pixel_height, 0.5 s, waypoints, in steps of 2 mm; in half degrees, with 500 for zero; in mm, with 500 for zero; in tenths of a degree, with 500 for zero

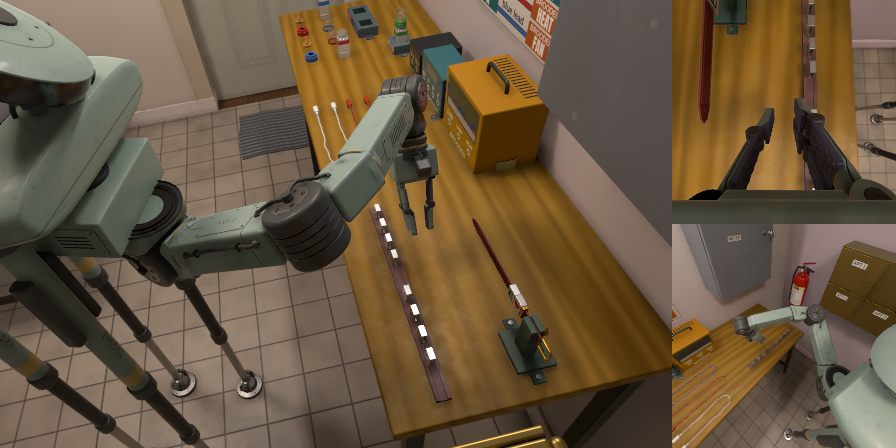R 101 714 627, 9 88 -47, -98 0 -19, 25. Base. Camera 1662, -7 75 66, 100 9 0

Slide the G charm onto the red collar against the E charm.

R382208457501500501500
